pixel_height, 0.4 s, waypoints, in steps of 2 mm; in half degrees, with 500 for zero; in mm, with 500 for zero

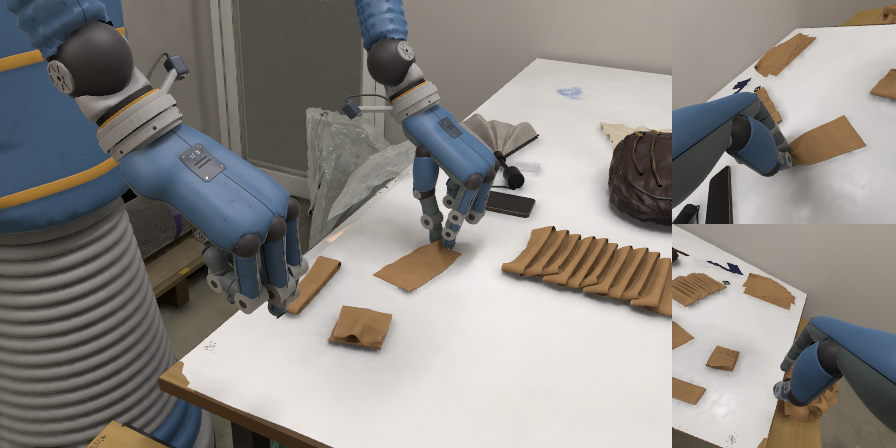R -94 455 676, 6 99 12, 87 1 -50, 14, tips 26 47 198, 28 104 200, 11 70 120, -18 65 107. L 197 580 1045, 1 100 0, -81 1 59, 0, tips 27 -56 199, 32 -80 199, 11 -72 101, -18 -69 90. Camera 1411, 0 47 88, 100 0 0

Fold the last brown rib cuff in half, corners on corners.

R255292478500500500501t500500499i500500500m500500500r500500499 L449204444500500500500t501482495i502513495m500500500r500500500
